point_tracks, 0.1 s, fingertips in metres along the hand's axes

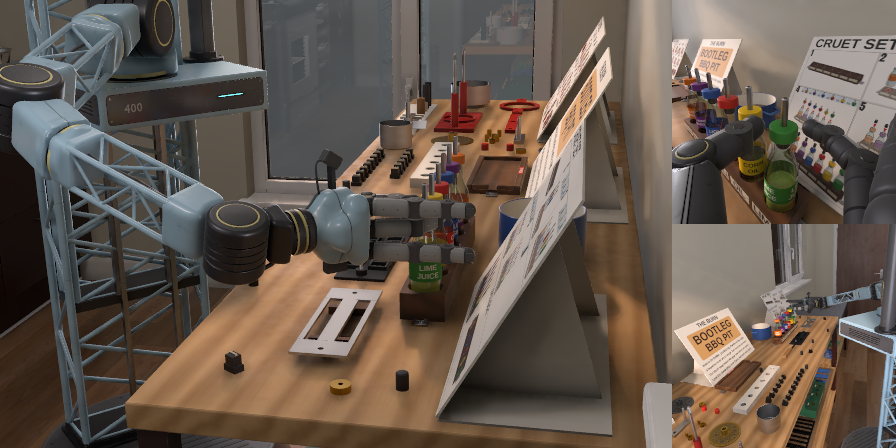R 118 -19 1373, 88 -16 44, 47 25 -85, 42, tips 0 -34 176, 30 121 160, 0 31 178, -30 120 161. Base. Camera 546, -3 -95 -30
0: (343.7, 222.4, 1.319)
1: (407.6, 203.8, 1.399)
2: (431.9, 214.5, 1.346)
3 thumb: (0.000, -0.034, 0.176)
4 index: (0.030, 0.121, 0.160)
5 middle: (0.000, 0.031, 0.178)
6 ring: (-0.030, 0.120, 0.161)
base: (0.000, 0.000, 0.000)

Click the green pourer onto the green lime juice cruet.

0: (343.3, 204.5, 1.312)
1: (410.5, 191.5, 1.386)
2: (428.8, 199.2, 1.347)
3 thumb: (0.000, -0.025, 0.176)
4 index: (0.030, 0.124, 0.158)
5 middle: (0.000, 0.025, 0.178)
6 ring: (-0.030, 0.125, 0.157)
